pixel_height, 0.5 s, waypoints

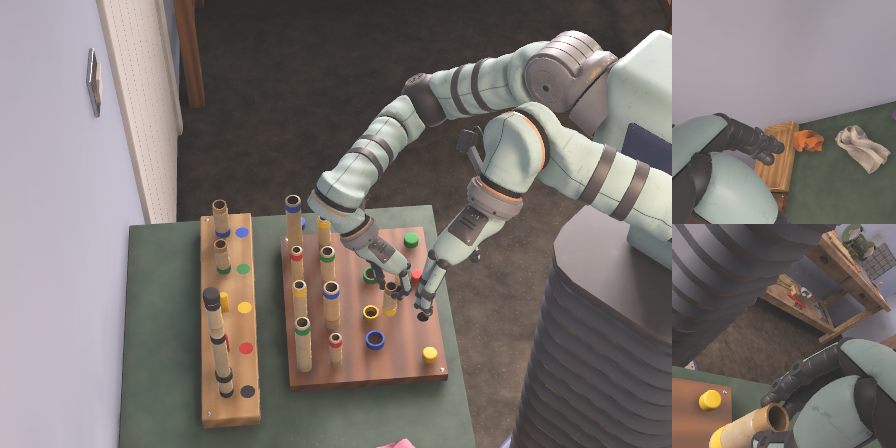R 81 1501 1111, 3 100 -6, 83 -6 -56, 14, tips 12 23 104, 21 50 106, 5 51 105. L 128 1071 804, 0 100 0, 69 0 73, 81, tips 13 10 103, 18 -89 104, 3 -90 105. Base. Camera 1668, -1 77 64, 100 1 0

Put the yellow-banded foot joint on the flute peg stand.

R349272196500586500486t502516496i498493497m500494497 L448280596500500500500 B500500500
